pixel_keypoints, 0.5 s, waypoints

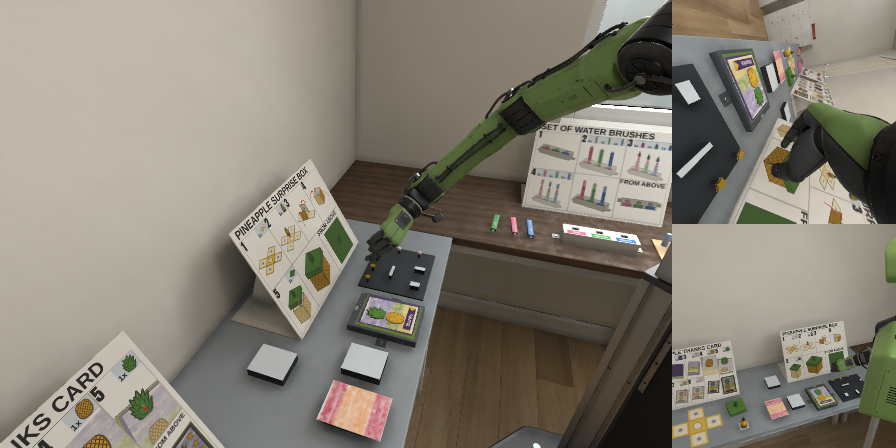R 91 73 1051, -66 57 49, -26 45 -86, 16, tips 15 25 125, 16 69 126, 6 43 74, -10 40 66. Camera 728, -2 -85 -53

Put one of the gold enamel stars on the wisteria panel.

R566526526534559521533567528t500500500i500500500m500500501r500500500
